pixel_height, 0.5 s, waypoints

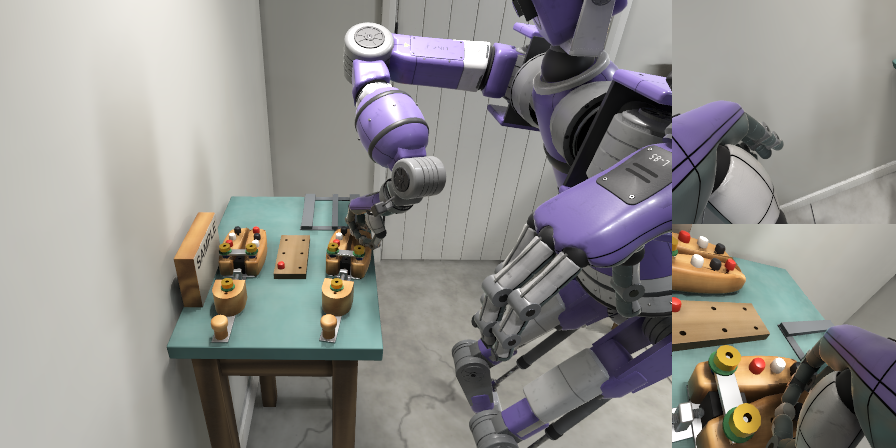R 56 523 781, -4 100 5, -59 -6 80, 4, tips 18 33 106, 18 58 108, 6 46 63, -10 43 55. L 171 241 266, 0 100 0, 99 0 17, 96, tips 15 12 123, 21 -106 124, 4 -106 125, -13 -107 122. Base. Camera 573, 0 52 85, 100 0 0

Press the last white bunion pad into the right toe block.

R362244046500499499496t500504497i501495497m500499501r500500500 L559311332 B500500500
